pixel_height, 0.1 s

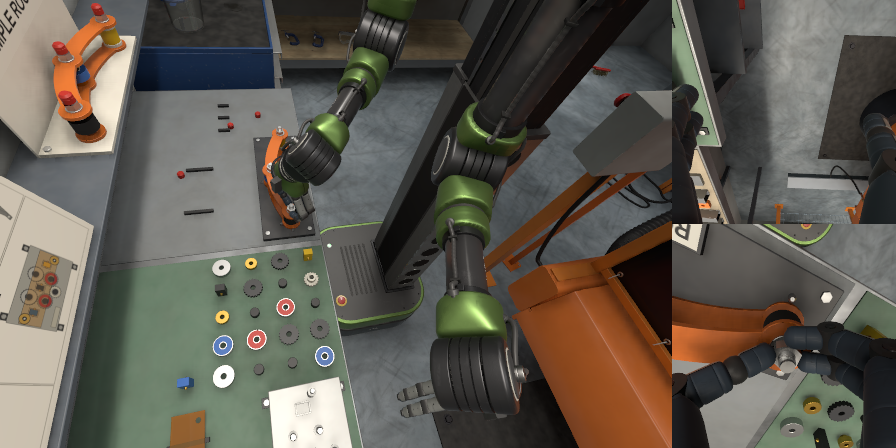R -29 639 431, 4 100 -4, 68 -6 -73, 10, tips 0 -14 127, 12 9 129, -12 16 131. L 257 572 32, -1 100 -9, 99 2 13, 126, tips 0 75 145, 12 -74 147, -12 -74 147. Base. Camera 702, 10 84 53, 99 -12 0

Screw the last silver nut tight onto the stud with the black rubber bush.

R290209064500498500490t500509495i500495498m500484490 B500500500
